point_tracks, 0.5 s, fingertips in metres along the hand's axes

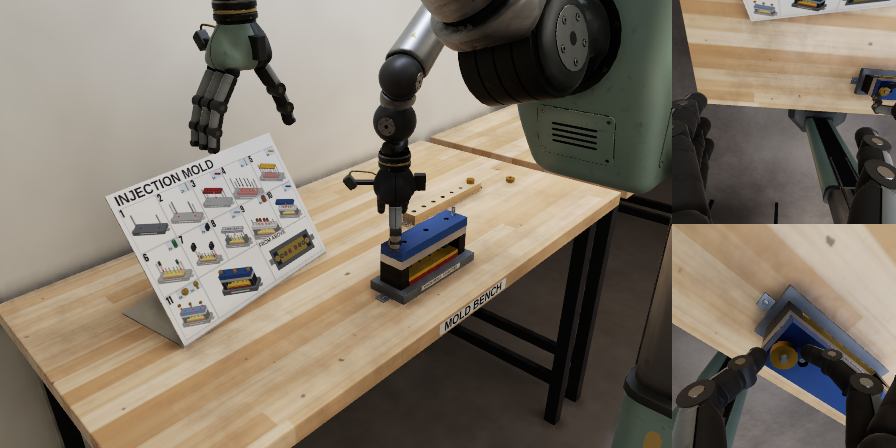R 114 25 1120, 4 89 45, 5 -45 89, 30, tips 0 -24 145, 23 103 129, 0 23 147, -23 102 129. L -129 -143 838, 4 89 45, 72 -33 60, 126, tips 0 76 145, 23 -74 147, 0 -74 147, -23 -74 147. Base. Camera 655, -4 -89 -45
0: (393.5, 179.2, 1.065)
1: (393.8, 242.2, 1.098)
2: (392.7, 230.1, 1.142)
3 thumb: (0.000, -0.024, 0.145)
4 index: (0.023, 0.103, 0.129)
5 middle: (0.000, 0.023, 0.147)
6 ring: (-0.023, 0.102, 0.129)
10: (237.5, 40.4, 0.785)
11: (285.8, 114.4, 0.882)
12: (204.0, 137.6, 0.794)
13 thumb: (0.000, 0.076, 0.145)
14 index: (0.023, -0.074, 0.147)
15 middle: (0.000, -0.074, 0.147)
16 ring: (-0.023, -0.074, 0.147)
base: (0.000, 0.000, 0.000)

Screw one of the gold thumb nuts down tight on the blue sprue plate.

0: (394.1, 179.3, 1.064)
1: (400.4, 241.5, 1.098)
2: (387.3, 231.0, 1.139)
4 index: (0.023, 0.102, 0.129)
6 ring: (-0.023, 0.102, 0.130)
10: (237.6, 40.2, 0.784)
11: (285.8, 114.3, 0.882)
12: (203.9, 137.4, 0.794)
